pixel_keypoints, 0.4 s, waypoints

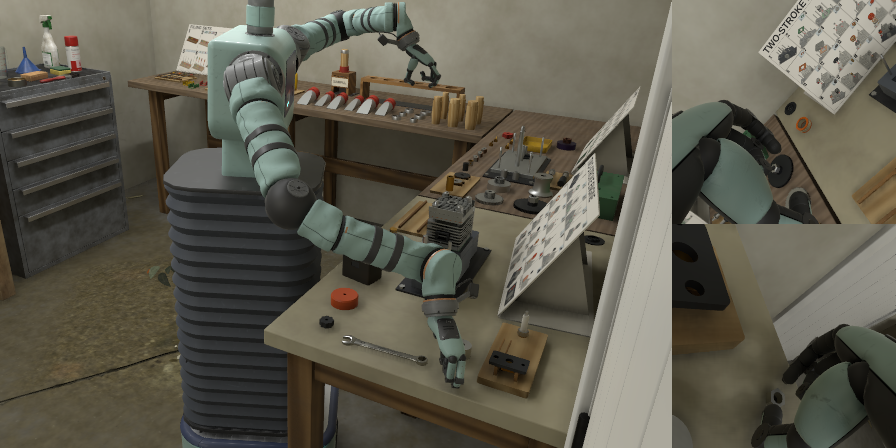R 203 279 1087, -2 91 41, 13 41 -90, 13, tips 15 22 91, 14 57 92, 5 36 62. L 234 -375 1666, -3 91 40, -88 -21 41, 25, tips 14 -14 91, 13 -65 92, 5 -37 62. Base. Camera 694, 3 -91 -41

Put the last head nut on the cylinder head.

R618650503609725503614743503t500501500i500499500m500500500 L588228500575294501592297499t500500500i500500500m500500499 B500500500
